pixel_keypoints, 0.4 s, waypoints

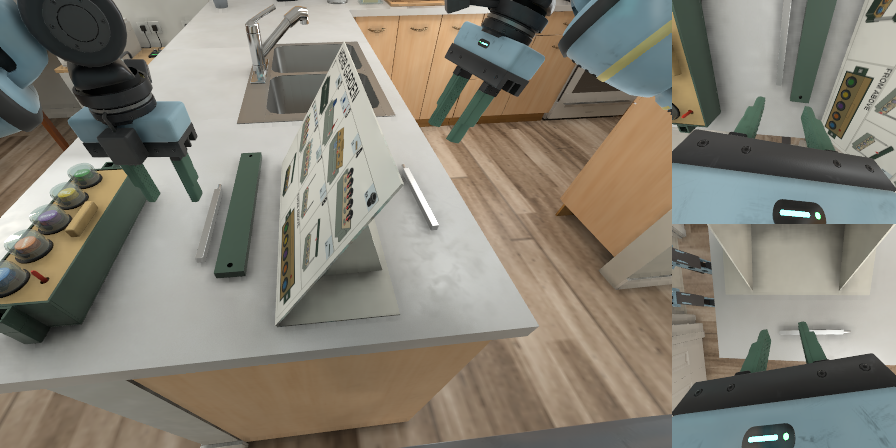R 168 -149 435, -35 71 60, -33 -70 63, 40. L -233 -46 411, 1 68 74, 100 0 -1, 52. Base. Head -6 47. Camera 1339, 0 -68 -73

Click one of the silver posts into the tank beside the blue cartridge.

R638264629618393608586372581 L292330500 B500500500
